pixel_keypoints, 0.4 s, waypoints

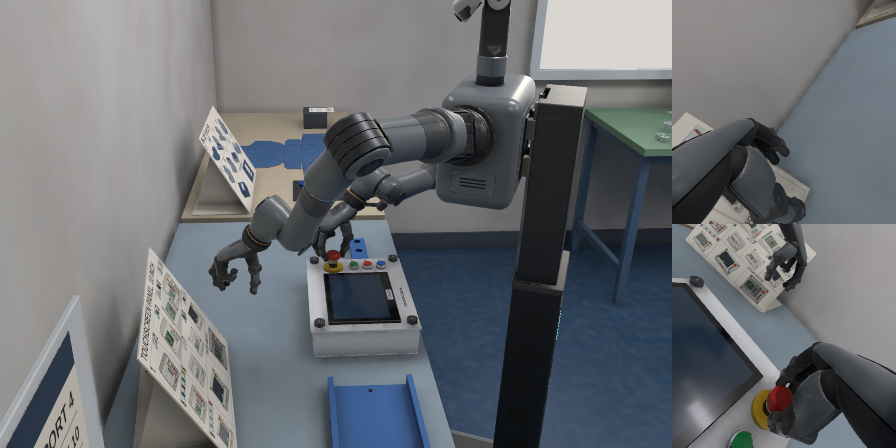R -8 76 1814, -2 91 41, -94 12 -31, 29, tips 16 23 123, 26 69 125, 6 68 125, -14 42 57. L -221 139 1591, 0 92 40, 94 14 -32, 57, tips 16 -10 124, 27 -83 125, 6 -83 125, -13 -40 66. Base. Camera 928, 1 -91 -41

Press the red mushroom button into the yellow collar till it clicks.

R497489504502551503490553505t503526493i499485495m500487495r500500500 L399518500418594499387585501t500500500i500499500m500500500r500500500 B500500500
